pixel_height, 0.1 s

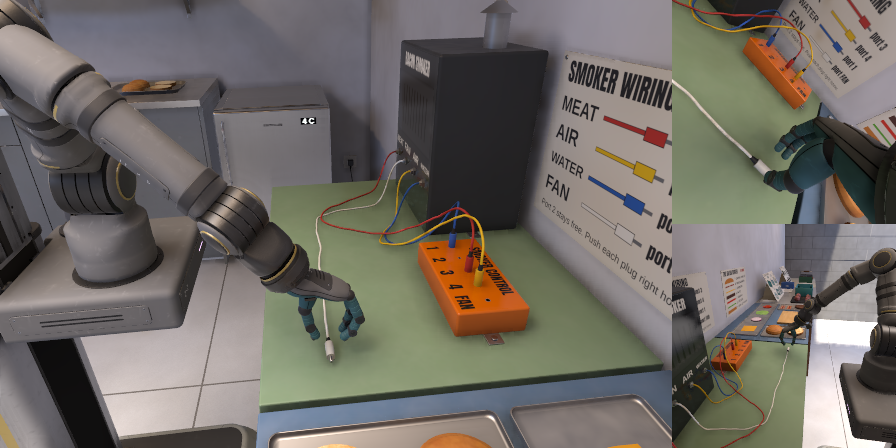R -19 414 472, 0 100 0, 99 0 12, 26, tips 13 20 105, 20 58 105, 5 59 106. Base. Camera 456, -1 46 89, 100 3 0

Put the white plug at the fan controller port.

R330343018500500500501t500499500i500500500m500499500
